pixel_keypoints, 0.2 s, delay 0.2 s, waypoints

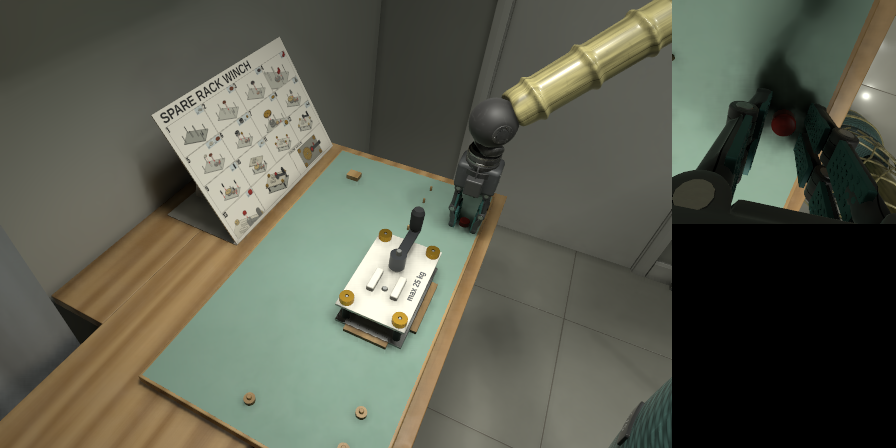R 279 -15 984, -2 72 69, 89 32 -31, 33. Camera 701, 2 -72 -69

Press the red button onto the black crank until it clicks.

R641422502616483502640495502
